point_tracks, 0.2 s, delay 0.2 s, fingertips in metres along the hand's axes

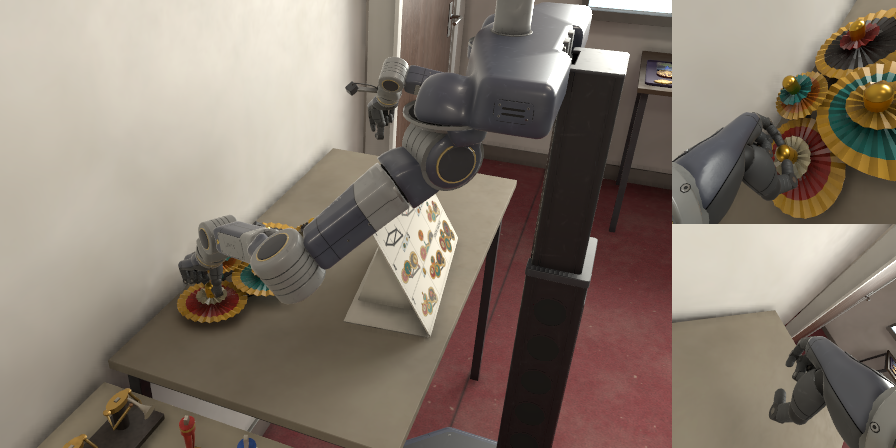R 111 -244 1875, 0 87 49, -16 -49 86, 22, tips 17 21 106, 17 73 107, 7 43 74, -10 40 66, -21 39 60. L -281 149 1502, 1 86 50, 61 40 -69, 11, tips 18 -28 107, 18 -65 108, 6 -44 63, -10 -42 57, -22 -41 52. Base. Camera 1735, 0 -86 -50
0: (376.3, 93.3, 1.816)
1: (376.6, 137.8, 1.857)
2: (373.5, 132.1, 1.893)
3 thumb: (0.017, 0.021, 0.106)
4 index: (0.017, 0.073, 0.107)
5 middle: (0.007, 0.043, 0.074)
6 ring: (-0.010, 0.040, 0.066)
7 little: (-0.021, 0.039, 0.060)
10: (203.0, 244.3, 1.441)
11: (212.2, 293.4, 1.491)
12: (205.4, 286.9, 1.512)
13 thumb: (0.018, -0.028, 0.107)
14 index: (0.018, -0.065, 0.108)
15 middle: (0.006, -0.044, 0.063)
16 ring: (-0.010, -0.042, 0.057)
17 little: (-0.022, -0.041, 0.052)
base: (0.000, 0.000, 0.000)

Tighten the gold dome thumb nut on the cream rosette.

0: (376.3, 93.3, 1.816)
1: (376.7, 137.9, 1.857)
2: (373.5, 132.2, 1.893)
5 middle: (0.007, 0.044, 0.073)
10: (202.9, 244.1, 1.443)
11: (208.6, 292.7, 1.494)
12: (208.3, 287.5, 1.512)
13 thumb: (0.018, -0.035, 0.103)
14 index: (0.019, -0.056, 0.104)
15 middle: (0.006, -0.045, 0.062)
16 ring: (-0.010, -0.043, 0.055)
17 little: (-0.021, -0.042, 0.051)
